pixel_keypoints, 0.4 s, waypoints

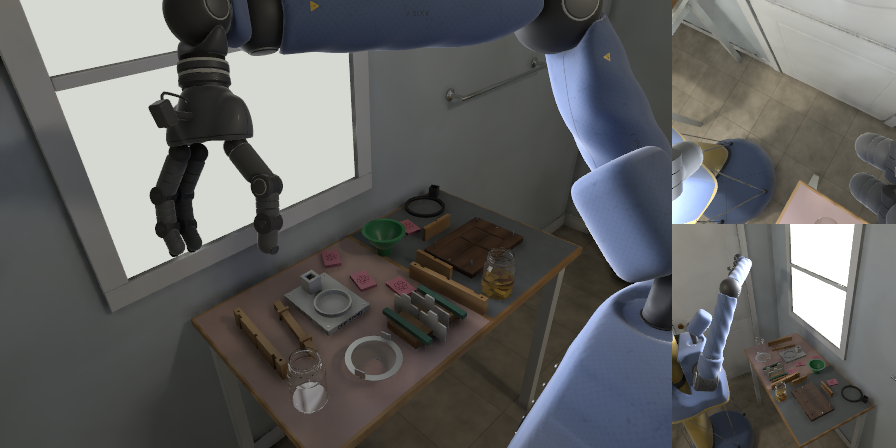R -140 16 567, 8 99 10, -89 2 46, 105, tips 0 -69 177, 15 59 178, -15 59 178. Base. Camera 880, -7 -85 -53

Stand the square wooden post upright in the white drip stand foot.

R367403684377533667355523679t500515500i500481500m500481500 B500500500
